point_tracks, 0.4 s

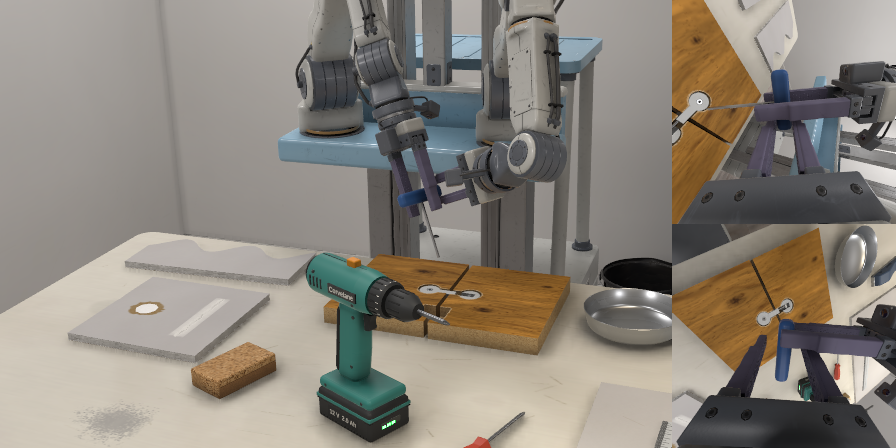R 142 -29 1555, 29 96 -2, 51 -17 -84, 50. L 160 -52 1563, -51 17 84, -29 -96 2, 21. Camera 679, -5 -94 -34
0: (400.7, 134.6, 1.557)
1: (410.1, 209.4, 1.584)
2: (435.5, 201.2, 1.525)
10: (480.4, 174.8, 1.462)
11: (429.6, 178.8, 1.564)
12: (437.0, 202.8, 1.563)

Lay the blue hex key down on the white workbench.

0: (391.3, 104.5, 1.558)
1: (400.9, 179.8, 1.586)
2: (425.9, 170.4, 1.526)
10: (480.5, 174.7, 1.462)
11: (431.6, 184.7, 1.563)
12: (435.2, 196.6, 1.563)
